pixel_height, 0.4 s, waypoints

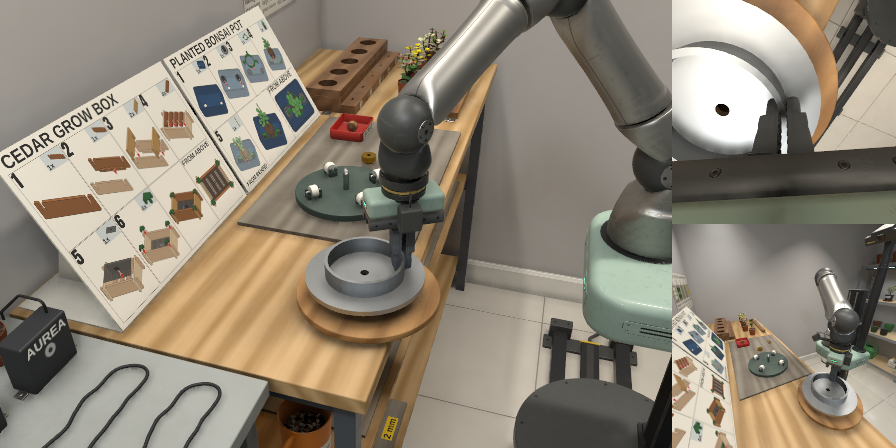R 91 572 798, 1 100 0, 98 -1 19, 5. Base. Camera 636, -1 53 84, 100 2 0

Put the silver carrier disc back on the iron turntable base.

R396216108500500502495
